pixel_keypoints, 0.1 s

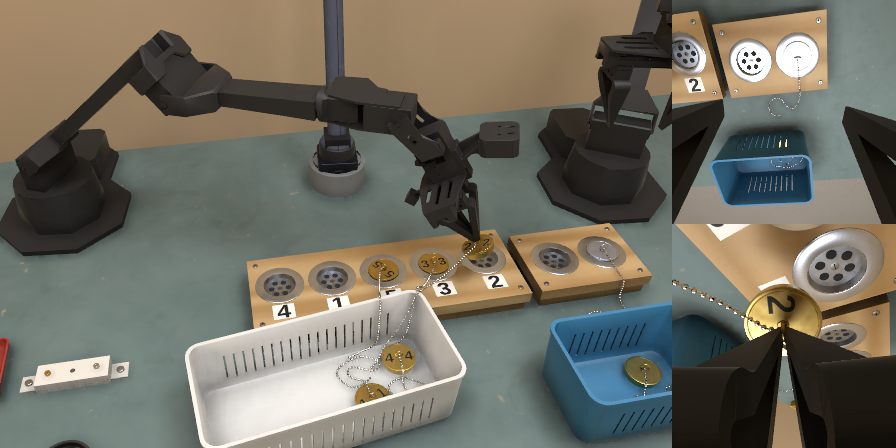R 191 13 841, 53 73 42, 22 -60 77, 1. L 387 -132 786, -3 79 62, 100 2 3, 66. Camera 667, 0 -76 -64

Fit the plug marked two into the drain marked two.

R603406530642509532643497527 L834208500832346500767343500
